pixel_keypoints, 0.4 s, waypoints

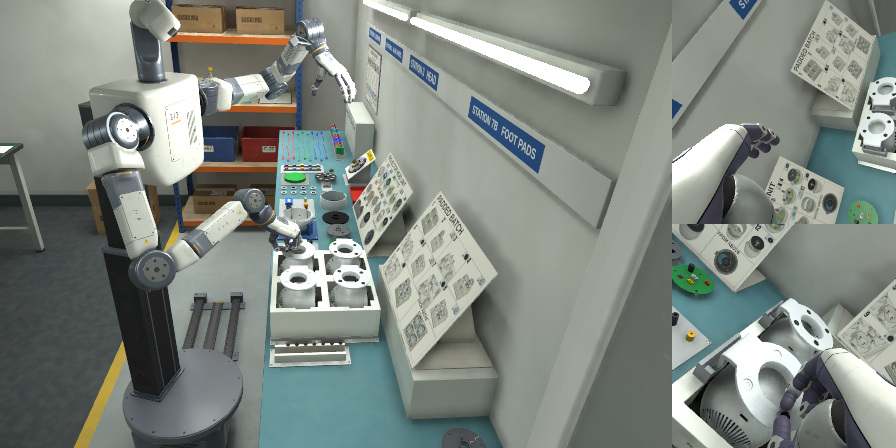R -149 86 1456, 0 88 48, 97 -12 23, 0, tips 18 34 107, 19 56 108, 7 43 70, -10 41 63, -21 40 56. L -18 -416 1549, -4 88 46, -81 -30 51, 96, tips 15 21 118, 21 -114 119, 4 -115 121, -13 -115 117, -28 -113 96. Base. Camera 929, 4 -88 -47

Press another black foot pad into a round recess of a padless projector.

R449491502450542503453542502t500502499i500498499m500500500r500500500l500500500 L495253500t500500500i500499499m500499499r500501500l500500500 B500500500
